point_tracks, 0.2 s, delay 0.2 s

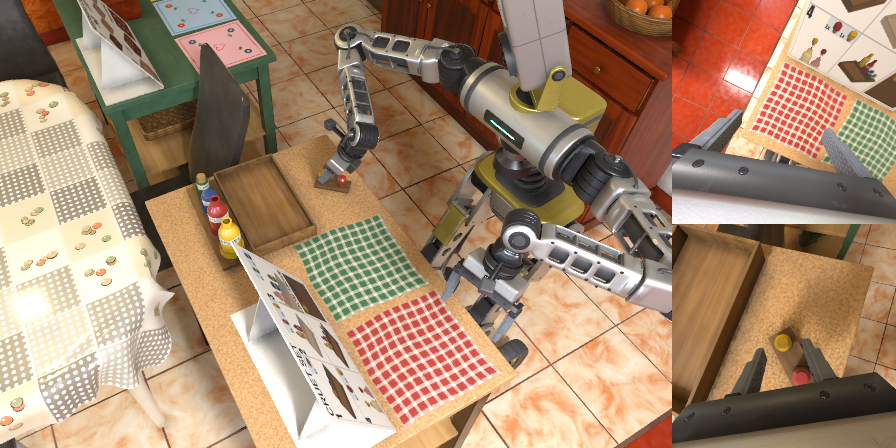R -21 -143 1559, -43 34 83, 51 -67 54, 51. L 259 171 1079, -25 77 59, -68 -58 46, 110. Base. Camera 1181, 0 -63 -78
0: (346.9, 151.5, 1.459)
1: (320.5, 179.2, 1.540)
2: (333.8, 163.1, 1.578)
10: (497.8, 267.6, 1.009)
11: (444.8, 291.5, 1.109)
12: (498.8, 335.8, 1.050)
base: (0.000, 0.000, 0.000)

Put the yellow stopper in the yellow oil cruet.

0: (344.0, 155.6, 1.476)
1: (318.0, 182.8, 1.557)
2: (331.2, 166.9, 1.595)
10: (497.8, 267.7, 1.009)
11: (444.9, 291.6, 1.109)
12: (498.8, 335.9, 1.050)
